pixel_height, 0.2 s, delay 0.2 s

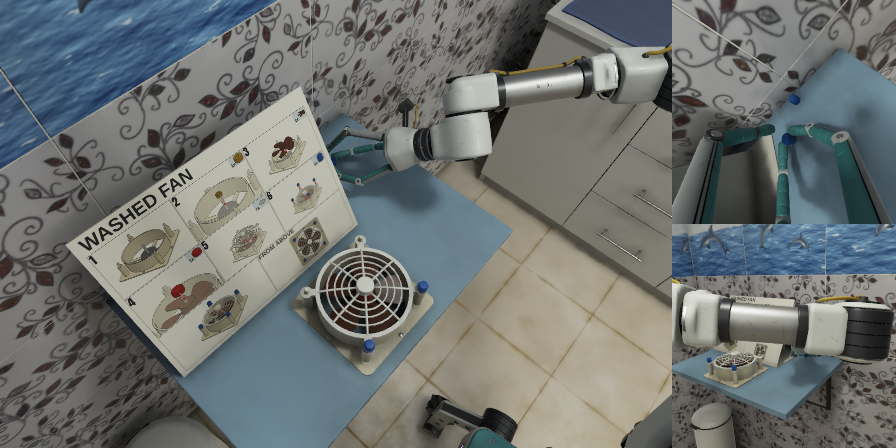R 9 792 637, -78 56 28, 52 83 -20, 21, tips 0 -22 200, 13 6 200, -13 6 200. Base. Camera 829, 2 85 52, 100 -2 0

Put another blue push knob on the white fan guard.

R367179067500494500485t500500500i493498498m507499498 B500500500
